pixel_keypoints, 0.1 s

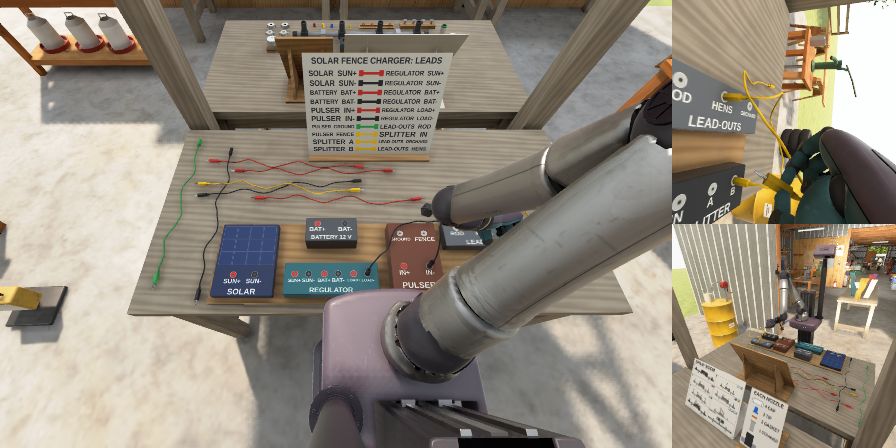R 404 50 675, 51 77 39, 69 -64 34, 0, tips 18 35 106, 18 56 109, 6 46 63, -10 42 56, -22 42 51. Base. Head 0 62. Camera 1643, 0 -47 -88

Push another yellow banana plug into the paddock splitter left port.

R663502532679563512682558508t503524483i506476480m500500500r500499501l501500501 B500500500
